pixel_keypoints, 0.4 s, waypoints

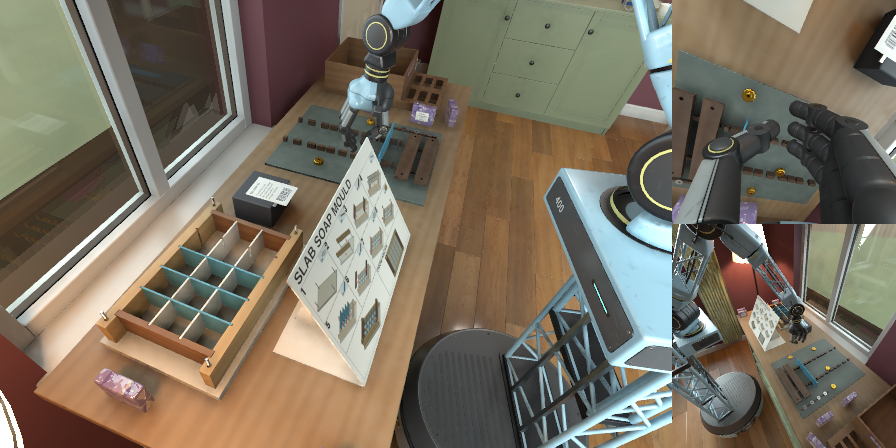R 63 -231 1024, -18 68 71, -98 -10 -14, 9, tips 0 -18 176, 30 15 178, 0 15 178, -30 16 178. Base. Camera 726, 6 -69 -72

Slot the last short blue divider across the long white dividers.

R560292590553349583544345589t500501500i500500501m500500500r500500500 B500500500
